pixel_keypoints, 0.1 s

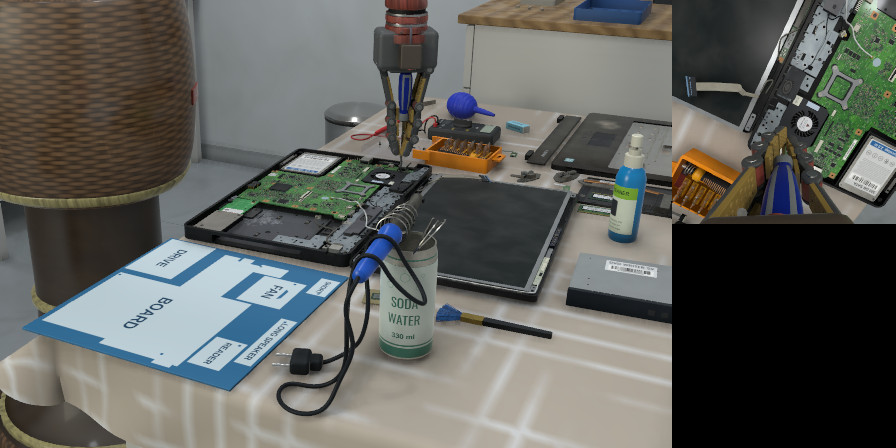R 104 -129 1320, -1 92 39, -99 4 -11, 11. Base. Camera 457, 1 -92 -39

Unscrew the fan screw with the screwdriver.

R568267500569376503560380497 B500500500
